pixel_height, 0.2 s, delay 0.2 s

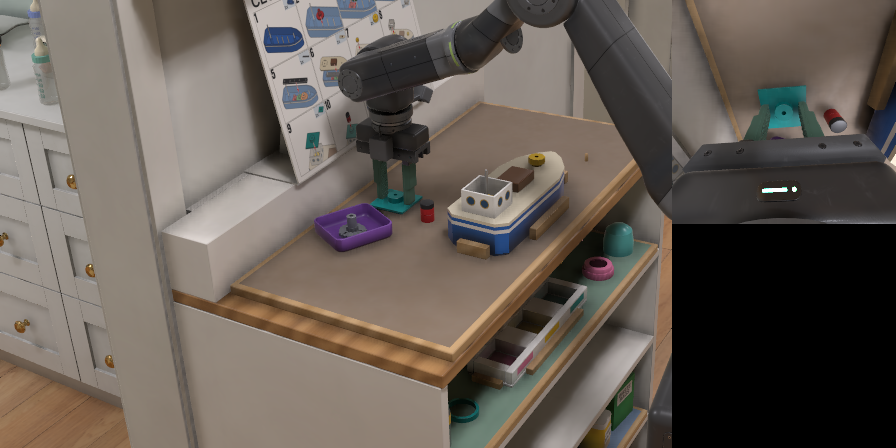R 33 819 1635, 0 100 0, 83 0 -56, 40. Base. Camera 857, -4 47 88, 100 8 0

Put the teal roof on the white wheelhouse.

R395190042500500500460 B500500500
